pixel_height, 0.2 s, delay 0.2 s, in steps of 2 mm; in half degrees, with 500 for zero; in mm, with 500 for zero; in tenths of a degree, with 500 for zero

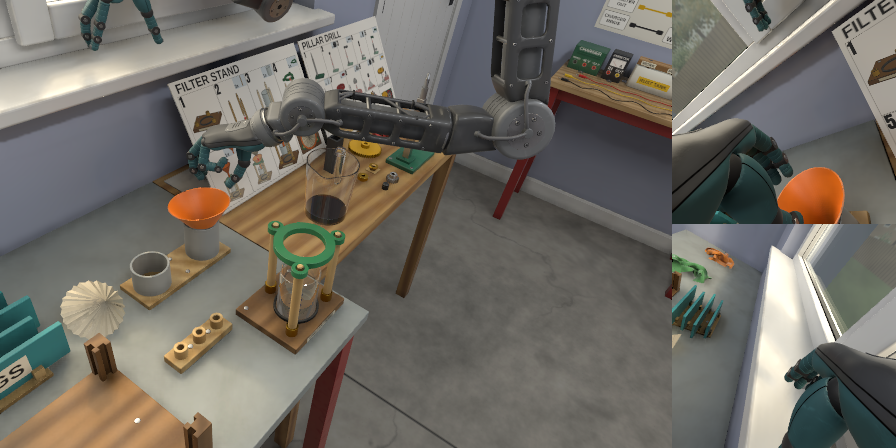R -345 353 915, 0 100 0, -81 0 -58, 96, tips 15 -12 123, 21 106 124, 4 106 125, -13 107 122. L -147 516 742, -22 97 -3, 97 22 -11, 36, tips 15 -22 124, 24 -74 126, 6 -74 125, -10 -40 66. Base. Camera 1489, 9 62 78, 99 -14 0

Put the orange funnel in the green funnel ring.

R125039568 L228177487499492520493t500495499i500505499m500503499r500500498 B500500500
